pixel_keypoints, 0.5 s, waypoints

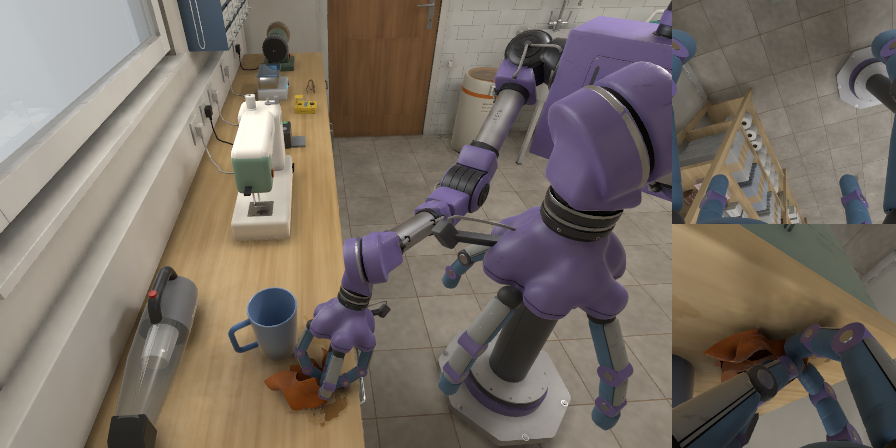R -20 310 775, -28 92 29, -7 28 -96, 0, tips 0 13 171, 15 0 172, 1 31 175, -17 0 168. L 219 136 473, 1 77 64, -52 -54 66, 195, tips 0 110 179, 110 0 179, 0 -110 179, -110 0 179. Camera 748, -1 -77 -64

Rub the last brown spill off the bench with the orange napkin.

R524678470506749473505759472t500510493i480500487m499475486r502500499 L712563501
